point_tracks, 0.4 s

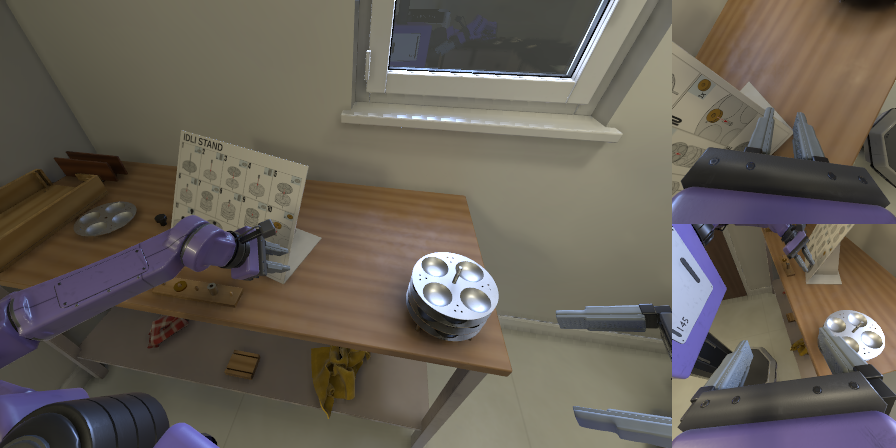R 267 153 312, -76 20 62, 32 -71 63, 94. L -124 82 643, 51 24 82, 16 92 -37, 29. Base. Head 27 41. Camera 1413, 0 -75 -66
0: (763.3, 377.2, 0.238)
1: (591.4, 422.8, 0.276)
2: (568.2, 315.4, 0.347)
10: (238.2, 250.8, 0.545)
11: (281.3, 269.8, 0.634)
12: (279.4, 249.0, 0.652)
base: (0.000, 0.000, 0.000)
head: (0.469, 0.722)

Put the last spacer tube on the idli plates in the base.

0: (763.3, 377.4, 0.238)
1: (591.3, 423.0, 0.276)
2: (568.2, 315.5, 0.347)
10: (177.2, 252.3, 0.540)
11: (227.5, 280.2, 0.617)
12: (225.3, 262.1, 0.647)
